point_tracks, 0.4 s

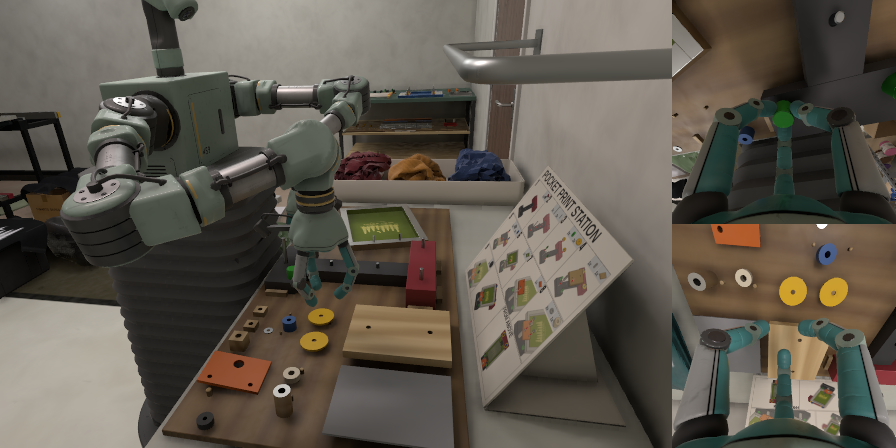R -23 111 714, 6 92 39, 59 -34 73, 38, tips 0 -27 147, 24 13 146, -23 13 147. L -71 50 1068, 5 92 39, 5 39 -92, 19, tips 0 16 146, 15 -10 146, -17 -9 146. Base. Camera 521, -6 -92 -39
0: (316.4, 223.7, 0.667)
1: (310.6, 297.4, 0.693)
2: (332.0, 281.6, 0.735)
3: (0.000, -0.027, 0.147)
4: (0.024, 0.013, 0.146)
5: (-0.023, 0.013, 0.147)
10: (302.8, 197.8, 1.021)
11: (306.7, 246.1, 1.050)
12: (306.8, 239.4, 1.086)
13: (0.000, 0.016, 0.146)
14: (0.015, -0.010, 0.146)
15: (-0.017, -0.009, 0.146)
base: (0.000, 0.000, 0.000)

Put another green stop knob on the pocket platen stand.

0: (316.6, 223.6, 0.667)
1: (310.7, 297.4, 0.692)
2: (332.1, 281.6, 0.735)
5: (-0.023, 0.014, 0.147)
10: (302.6, 198.2, 1.022)
11: (302.4, 244.3, 1.064)
12: (311.2, 241.9, 1.074)
13: (0.000, 0.002, 0.138)
14: (-0.003, 0.004, 0.135)
15: (0.003, 0.002, 0.135)
